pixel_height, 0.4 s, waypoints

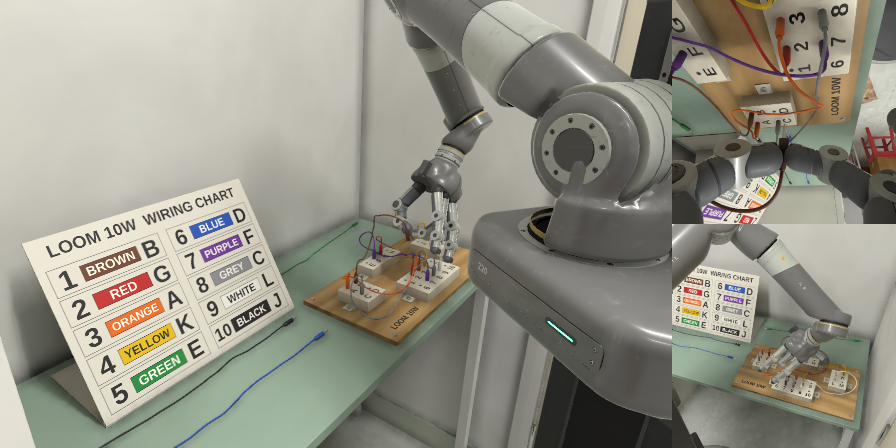R 162 415 945, -45 82 -34, 61 1 -79, 1, tips 0 -14 158, 30 94 177, 0 11 162, -30 99 175. Base. Camera 562, 0 38 92, 100 -1 0

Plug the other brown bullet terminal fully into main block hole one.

R408256096488507522499t500510494i500500499m500481488 B500500500
